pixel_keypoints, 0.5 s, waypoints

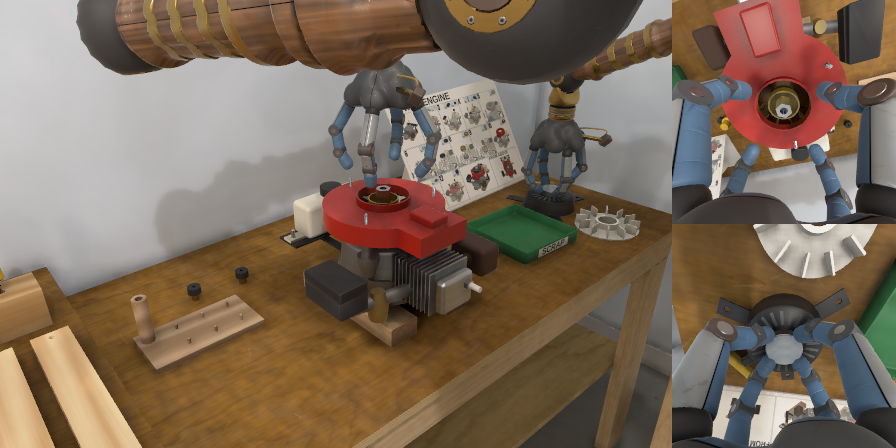R 546 -94 1430, 4 89 45, -100 7 -5, 41, tips 0 -30 177, 31 0 178, 0 31 178, -30 0 178. L 84 -107 996, 3 89 45, -37 43 -82, 114, tips 0 67 179, 67 0 179, 0 -67 179, -67 0 179. Base. Camera 1373, -4 -89 -45

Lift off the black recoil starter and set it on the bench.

R719376500725442500699445500t500497500i501500500m500501500r499500500 L545340518t500499500 B500500500
